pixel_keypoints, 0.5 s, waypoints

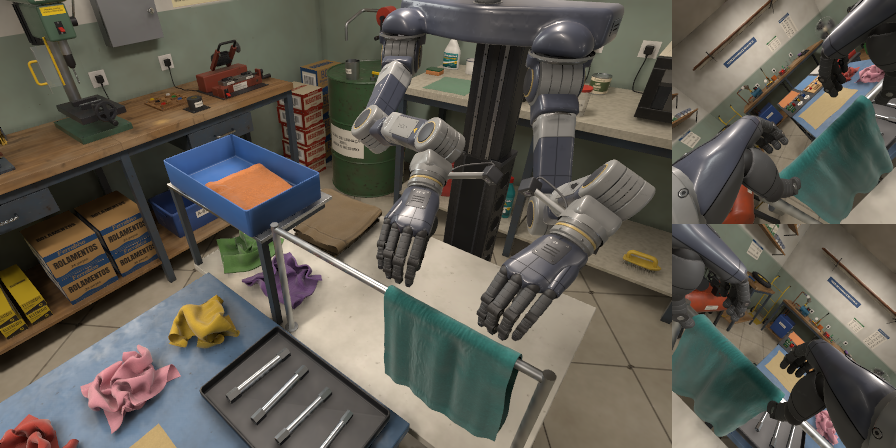R 128 78 672, -11 94 31, -43 24 -87, 52, tips 15 13 124, 21 80 125, 4 80 125, -13 81 122, -28 83 109. L 243 136 585, -24 88 41, 80 -6 60, 52, tips 15 -13 124, 21 -80 125, 4 -80 125, -12 -81 122, -28 -82 109. Base. Camera 845, -5 -81 -58

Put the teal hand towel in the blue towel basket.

R578501508572585513561611523t500500500m500500500r500500500l500499500 L682571516665657520637678526t500500500i500500500m500500500r500500500l500500500 B500500500
